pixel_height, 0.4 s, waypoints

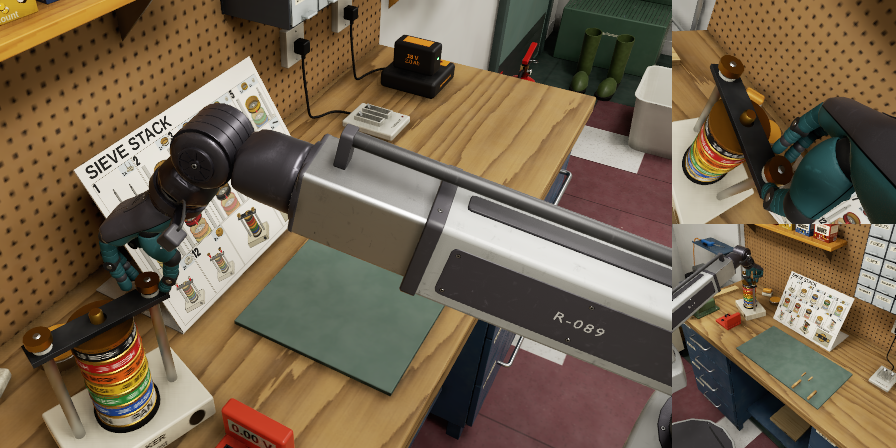R -229 557 562, 1 100 1, -97 1 25, 32, tips 15 24 121, 24 70 123, 7 70 122, -8 29 73, -18 31 66. Base. Camera 794, 0 64 77, 100 0 0

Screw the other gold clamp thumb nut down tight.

R145278238499419501494t500504500i499496500m500496500r499501505l500501505 B500500500
